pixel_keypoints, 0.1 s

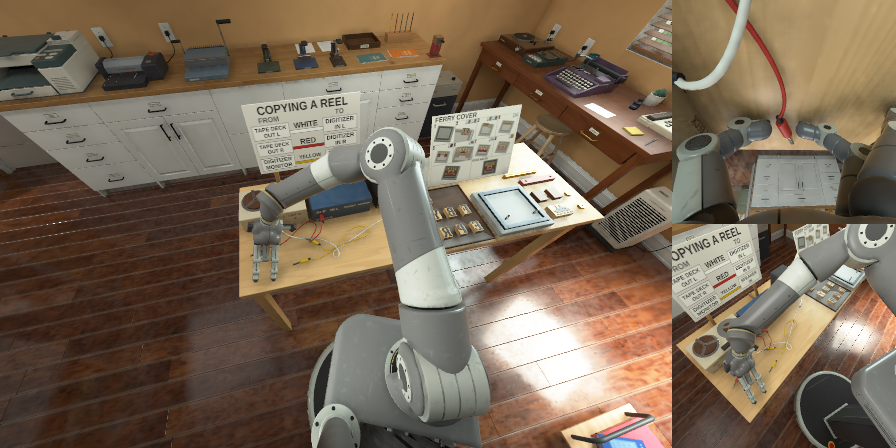R -285 101 910, -35 63 69, 24 78 -58, 29, tips 0 -27 157, 30 126 156, 0 25 160, -30 125 157. Camera 812, 0 -57 -82

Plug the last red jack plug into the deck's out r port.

R430510502425533498426545505t500504501i500499501m500495500r500500500
